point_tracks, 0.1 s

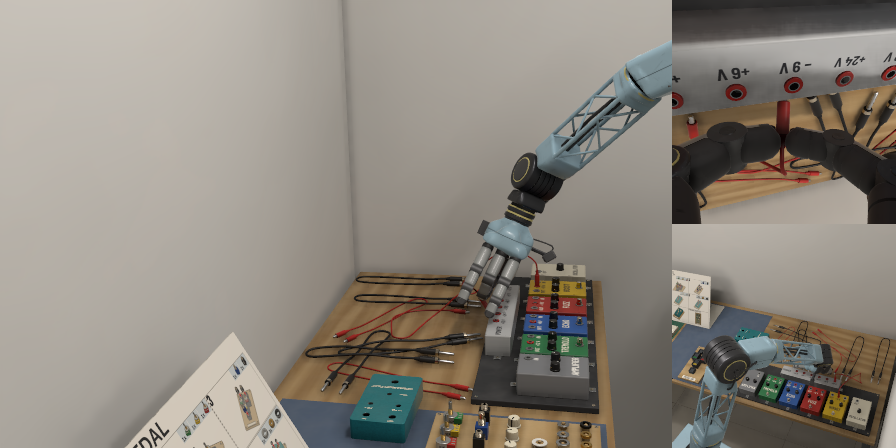R 307 155 1796, -39 91 11, -26 1 -97, 3, tips 0 -15 158, 30 94 177, 0 11 160, -30 95 176. Base. Camera 722, -5 -96 -27
0: (504.7, 244.8, 1.782)
1: (481.4, 296.2, 1.807)
2: (480.4, 297.2, 1.785)
3: (0.000, -0.015, 0.158)
4: (0.030, 0.094, 0.177)
5: (0.000, 0.011, 0.160)
6: (-0.030, 0.095, 0.176)
base: (0.000, 0.000, 0.000)

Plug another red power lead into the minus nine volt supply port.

0: (493.2, 240.8, 1.789)
1: (481.4, 296.1, 1.806)
2: (480.6, 296.9, 1.787)
3: (0.000, -0.012, 0.156)
5: (0.000, 0.005, 0.157)
